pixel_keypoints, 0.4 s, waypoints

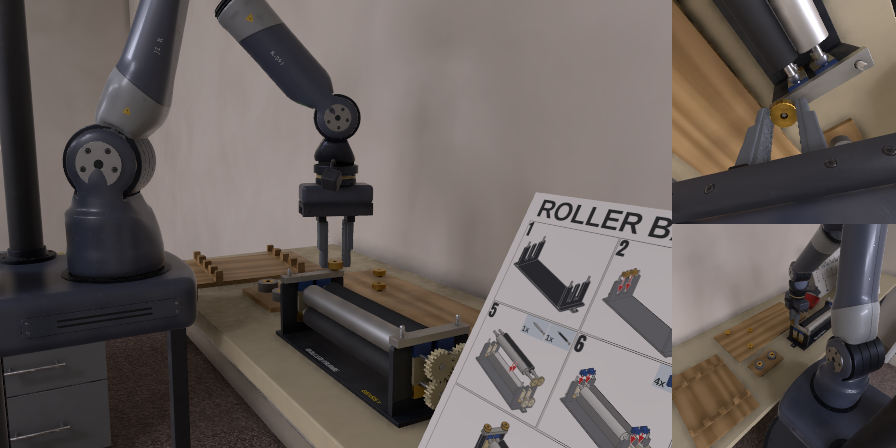R -2 56 971, -1 99 17, -98 3 -21, 26. Base. Camera 337, 0 -99 -17

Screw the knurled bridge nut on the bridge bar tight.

R499440500505551496492552504 B500500500
